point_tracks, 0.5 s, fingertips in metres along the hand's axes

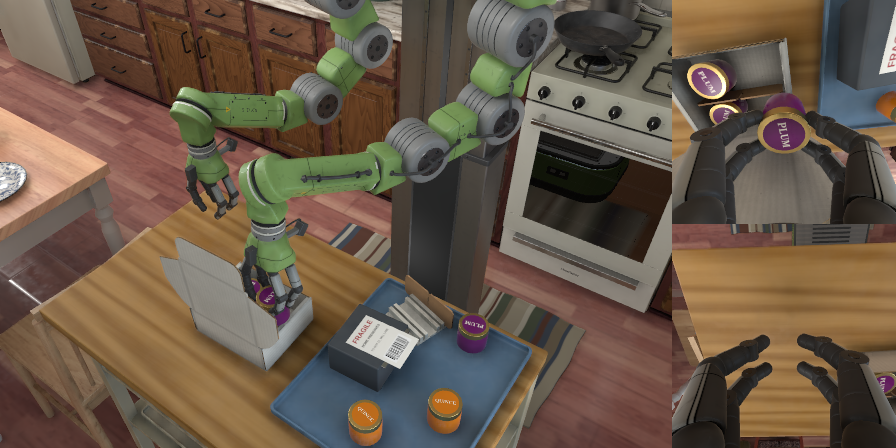R -274 -42 1388, 4 74 67, 80 37 -47, 30, tips 18 -23 146, 18 23 146, -18 23 147, -18 -23 147. L -122 139 1140, -4 84 55, 72 40 -57, 45, tips 19 30 146, 18 -30 146, -18 -27 146, -18 28 146. Base. Camera 1004, -4 -75 -67
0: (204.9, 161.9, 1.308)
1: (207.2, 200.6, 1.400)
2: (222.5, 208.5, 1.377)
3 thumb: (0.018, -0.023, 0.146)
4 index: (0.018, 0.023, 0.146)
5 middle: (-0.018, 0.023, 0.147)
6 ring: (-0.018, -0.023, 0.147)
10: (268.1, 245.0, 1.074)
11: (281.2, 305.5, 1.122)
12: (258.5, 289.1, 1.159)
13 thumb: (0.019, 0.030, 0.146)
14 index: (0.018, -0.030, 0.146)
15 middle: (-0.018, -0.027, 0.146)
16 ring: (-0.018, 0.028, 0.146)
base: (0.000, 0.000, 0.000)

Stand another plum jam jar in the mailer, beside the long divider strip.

0: (204.8, 161.8, 1.309)
1: (207.0, 200.6, 1.401)
2: (222.5, 208.5, 1.377)
5 middle: (-0.018, 0.023, 0.146)
6 ring: (-0.018, -0.023, 0.146)
10: (242.2, 241.1, 1.082)
11: (256.6, 299.2, 1.133)
12: (236.8, 289.5, 1.157)
13 thumb: (0.018, 0.014, 0.141)
14 index: (0.018, -0.007, 0.139)
15 middle: (-0.018, -0.007, 0.140)
16 ring: (-0.018, 0.007, 0.139)
